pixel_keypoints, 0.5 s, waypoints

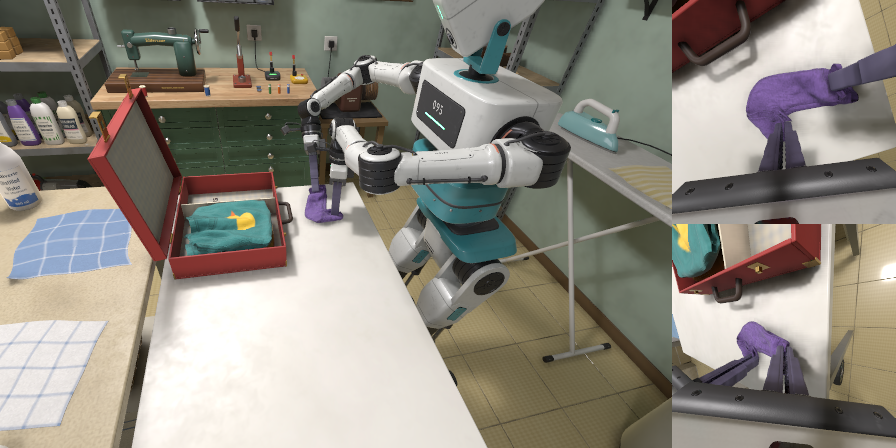R -68 -119 1173, 7 99 9, -3 -9 100, 4. L -3 -44 1109, -8 84 54, 5 -54 84, 5. Base. Camera 681, 7 -77 -63

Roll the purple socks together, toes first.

R476391500479445504479445496 L501427498498477494498481501
